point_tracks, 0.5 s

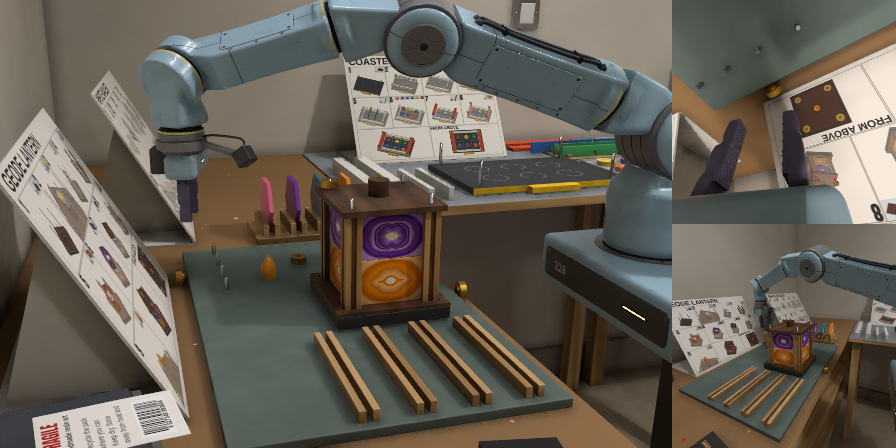R -212 -17 1049, 1 96 29, 0 29 -96, 38. Base. Camera 406, 0 -96 -29
0: (180.0, 127.3, 1.013)
1: (189.5, 205.7, 1.076)
2: (181.7, 217.2, 1.021)
base: (0.000, 0.000, 0.000)

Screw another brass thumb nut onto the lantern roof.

0: (170.5, 175.5, 1.037)
1: (174.5, 250.0, 1.098)
2: (176.8, 262.9, 1.044)
